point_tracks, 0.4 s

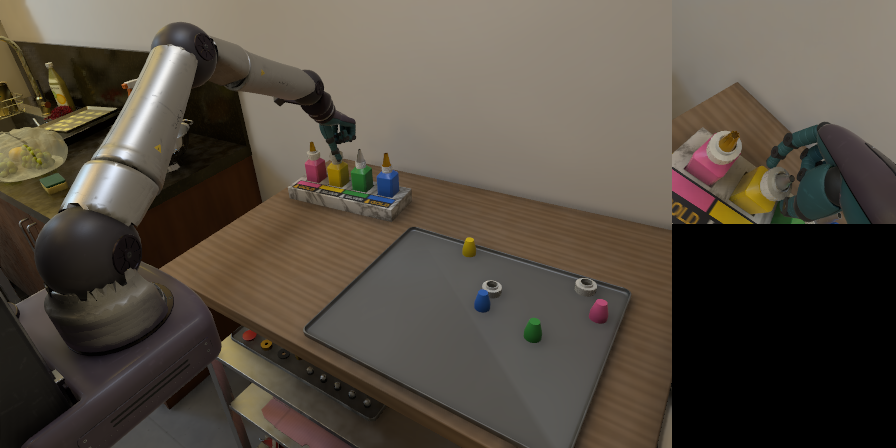R 1 -188 1242, 12 85 52, 49 -50 71, 10, tips -3 29 124, 33 63 125, 6 45 69, -10 42 62, -22 41 56. Base. Camera 627, -11 -84 -53
0: (329.7, 107.4, 1.180)
1: (332.5, 154.0, 1.232)
2: (338.1, 149.5, 1.253)
3: (-0.003, 0.029, 0.124)
4: (0.033, 0.063, 0.125)
5: (0.006, 0.045, 0.069)
6: (-0.010, 0.042, 0.062)
7: (-0.022, 0.041, 0.056)
base: (0.000, 0.000, 0.000)

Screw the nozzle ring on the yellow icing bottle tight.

0: (329.7, 107.4, 1.180)
1: (333.4, 153.3, 1.235)
2: (337.2, 150.3, 1.249)
3: (0.009, 0.038, 0.124)
4: (0.025, 0.052, 0.123)
